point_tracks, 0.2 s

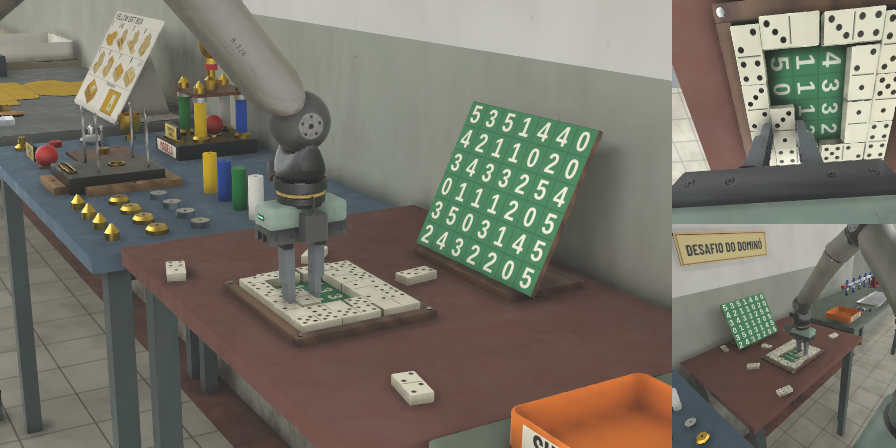R -45 86 1287, 0 96 28, 88 -14 46, 27. Base. Camera 475, 0 -96 -28
0: (299.9, 200.2, 1.253)
1: (284.8, 291.7, 1.276)
2: (316.7, 285.7, 1.298)
base: (0.000, 0.000, 0.000)

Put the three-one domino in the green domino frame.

0: (299.9, 200.2, 1.252)
1: (281.2, 292.4, 1.273)
2: (320.0, 285.2, 1.299)
